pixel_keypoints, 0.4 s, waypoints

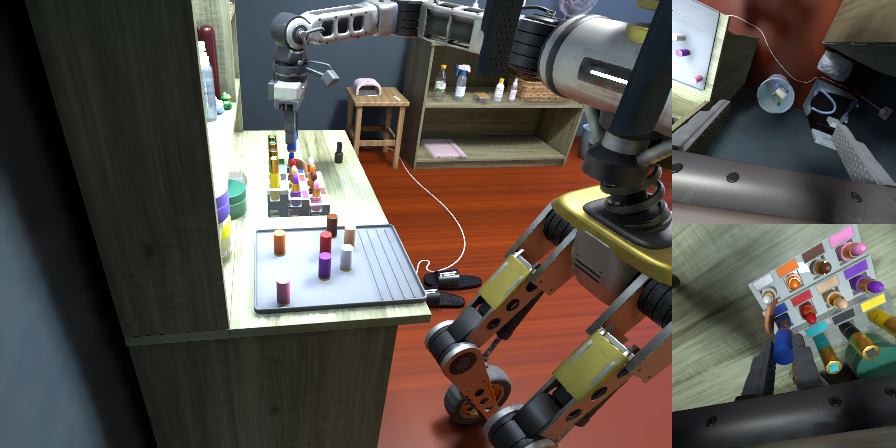R -95 -189 945, -5 85 53, -11 53 -84, 19. L 135 -89 271, -5 85 53, 33 52 -79, 110. Base. Camera 469, 5 -85 -53

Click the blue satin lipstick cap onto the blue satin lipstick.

R455304517457382511453390521 L794064499 B499500500
